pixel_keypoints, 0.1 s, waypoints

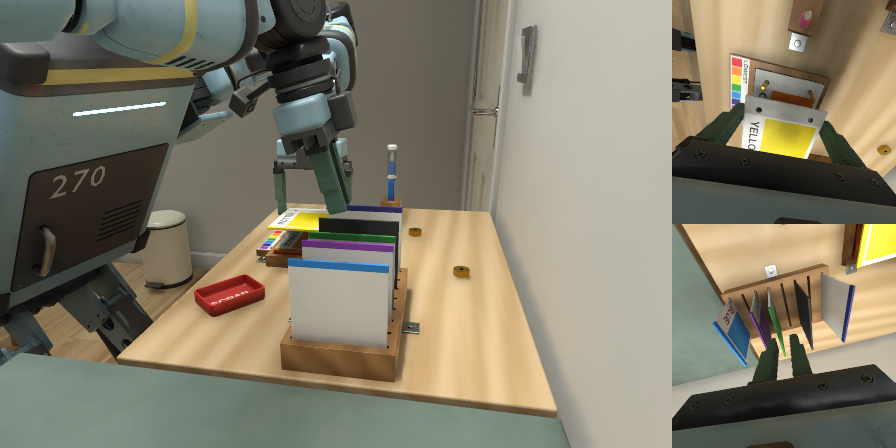R 2 -29 542, 28 90 33, 20 -39 90, 17. L -39 -26 811, 1 96 28, 98 5 -20, 103. Base. Camera 320, -2 -94 -33

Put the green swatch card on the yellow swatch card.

R475315497502476487508461489 L474377497508482505445477502 B500500500
